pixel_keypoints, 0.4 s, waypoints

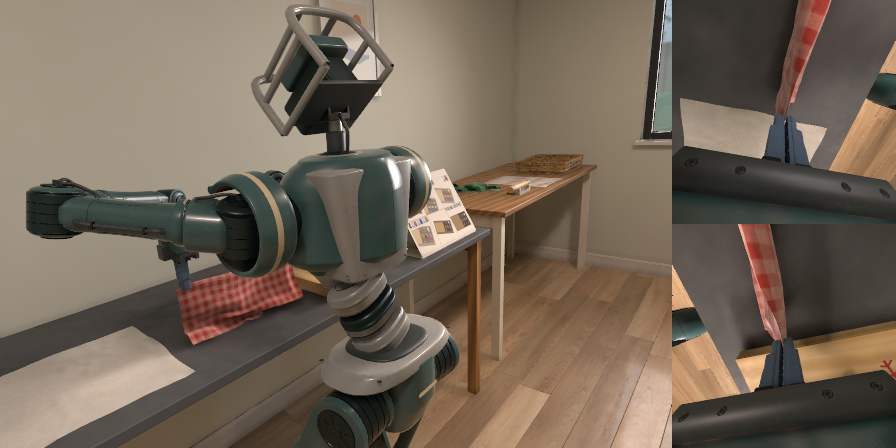R -157 80 1291, 9 97 23, -73 -10 68, 2. L -373 151 1076, 9 97 24, 72 10 -69, 2. Base. Camera 1336, -8 -97 -25

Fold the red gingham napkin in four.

R434497530441554531438553526 L335539537345607536343605531 B500500500
